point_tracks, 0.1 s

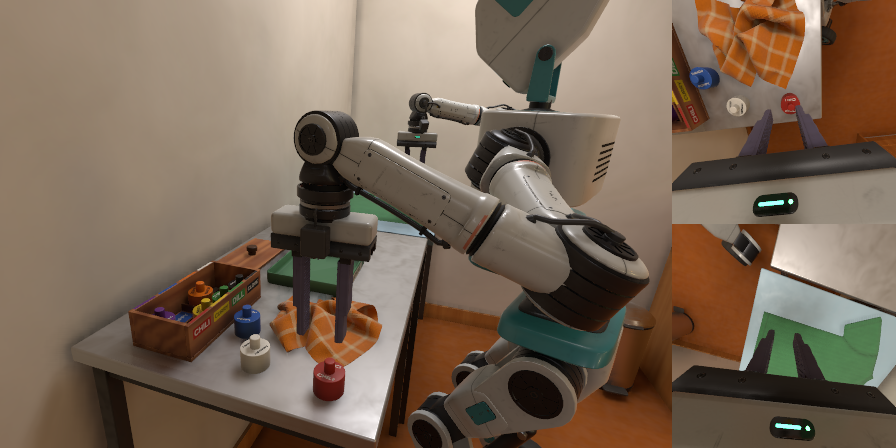R 266 -150 1268, -4 95 31, -99 -8 13, 35. L -20 144 509, -4 95 31, 96 12 -26, 43. Base. Camera 396, 4 -95 -31
0: (415.0, 145.0, 1.231)
1: (419.4, 180.5, 1.264)
2: (403.3, 179.5, 1.272)
10: (322.8, 246.2, 0.472)
11: (342.5, 330.7, 0.500)
12: (299.5, 321.9, 0.517)
base: (0.000, 0.000, 0.000)

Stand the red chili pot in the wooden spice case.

0: (415.8, 145.0, 1.233)
1: (420.2, 180.5, 1.266)
2: (404.1, 179.4, 1.273)
10: (318.3, 242.9, 0.483)
11: (337.7, 326.2, 0.510)
12: (296.0, 317.1, 0.528)
base: (0.003, 0.000, 0.018)
